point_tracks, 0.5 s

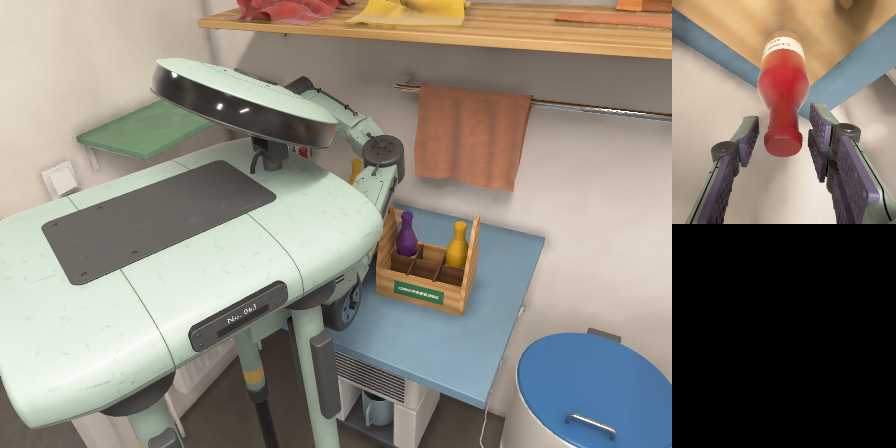R -103 -225 1516, -1 54 84, -98 15 -11, 46. Base. Camera 817, -6 -83 -56
0: (300.3, 124.5, 1.414)
1: (312.5, 150.2, 1.519)
2: (291.7, 152.9, 1.512)
base: (0.000, 0.000, 0.000)

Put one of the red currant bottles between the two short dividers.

0: (300.3, 124.5, 1.415)
1: (305.3, 151.1, 1.517)
2: (299.0, 152.0, 1.515)
